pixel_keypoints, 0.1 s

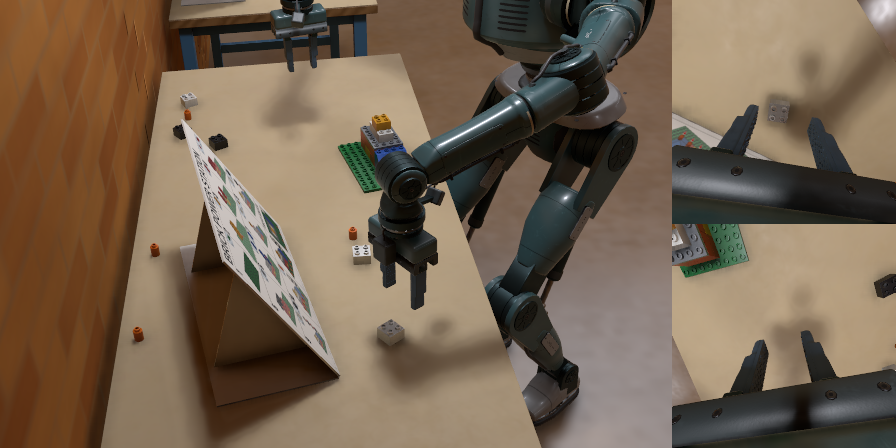R -73 -346 1908, 5 82 57, -96 20 -20, 39. L 105 103 1388, 6 81 58, 59 44 -68, 58. Base. Camera 977, -4 -82 -58

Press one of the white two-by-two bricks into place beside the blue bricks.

R448172509465248509439254509 L551528504569637504537600503 B500500500
